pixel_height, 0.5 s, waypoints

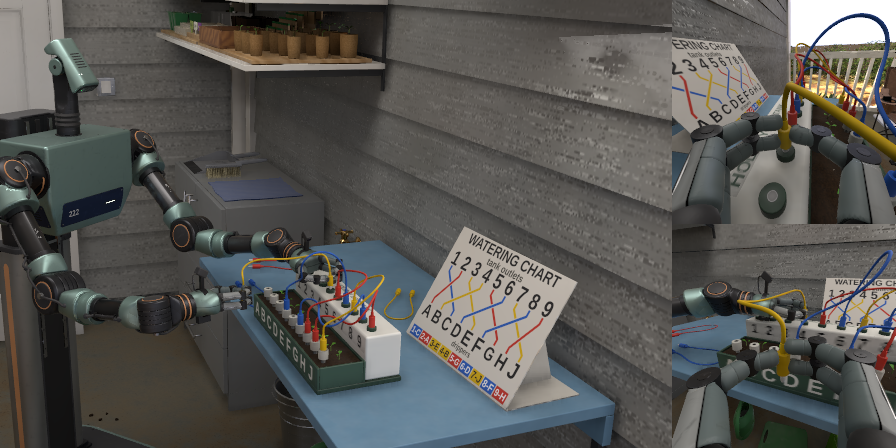R -191 698 1802, 78 0 63, 63 -10 -77, 5, tips 0 -13 129, 12 8 130, -12 11 130. L 8 691 1883, 58 9 -81, -82 8 -57, 5, tips 0 13 129, 12 -9 130, -12 -10 131. Base. Camera 842, 1 28 96, 100 -2 0

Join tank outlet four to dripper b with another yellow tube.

R245291143500500500495t500513492i500490495m500490495 L331285132503500502495t500487491i500510493m500511493 B500500500
